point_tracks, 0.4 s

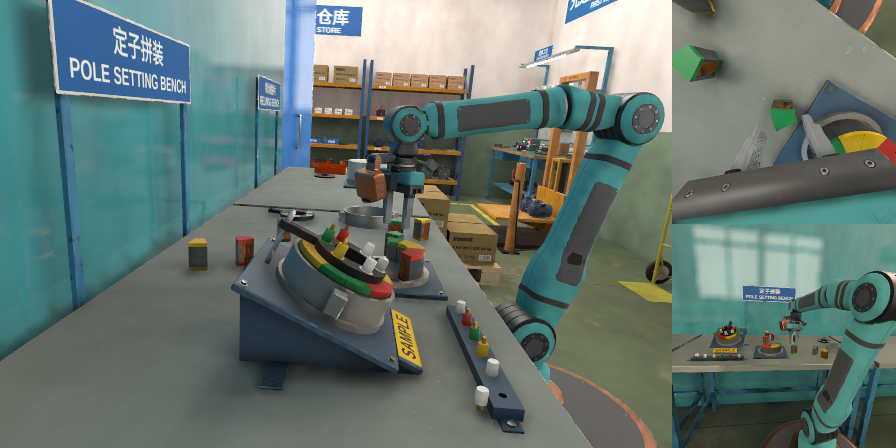R 143 -7 1059, -5 97 23, 61 21 -76, 51. Base. Camera 321, 6 -97 -23
0: (399.7, 169.5, 1.031)
1: (385.0, 217.0, 1.086)
2: (406.2, 223.2, 1.032)
base: (0.000, 0.000, 0.000)

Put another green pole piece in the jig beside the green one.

0: (399.6, 175.0, 1.034)
1: (384.9, 222.1, 1.089)
2: (406.0, 228.6, 1.035)
